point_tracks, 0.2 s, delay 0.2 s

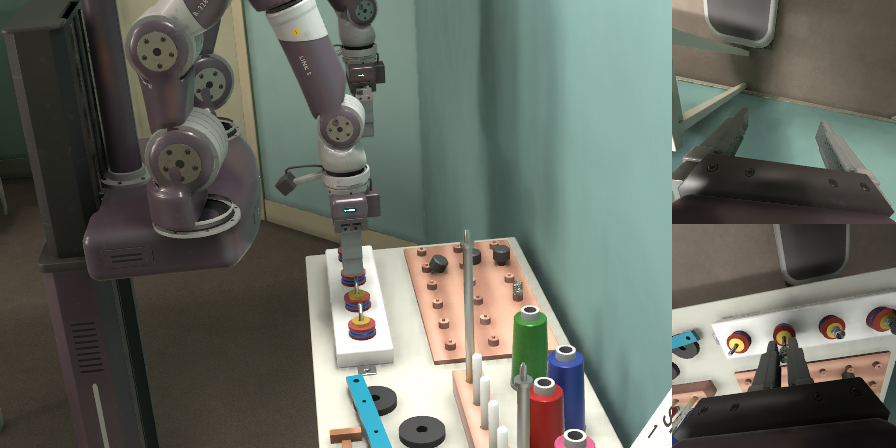R 25 59 1566, 8 91 41, -7 -40 91, 15. L 53 -198 2040, 7 91 41, -8 -40 91, 94. Base. Camera 776, -7 -91 -41
0: (345.7, 188.1, 1.517)
1: (352.5, 267.6, 1.550)
2: (350.5, 257.4, 1.581)
10: (358.5, 60.8, 1.991)
11: (359.5, 112.0, 2.092)
12: (365.5, 130.4, 1.988)
base: (0.000, 0.000, 0.000)

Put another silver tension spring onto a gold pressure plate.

0: (344.2, 189.2, 1.518)
1: (350.6, 268.2, 1.552)
2: (348.9, 259.0, 1.581)
10: (358.9, 61.0, 1.991)
11: (359.9, 112.1, 2.092)
12: (366.0, 130.5, 1.988)
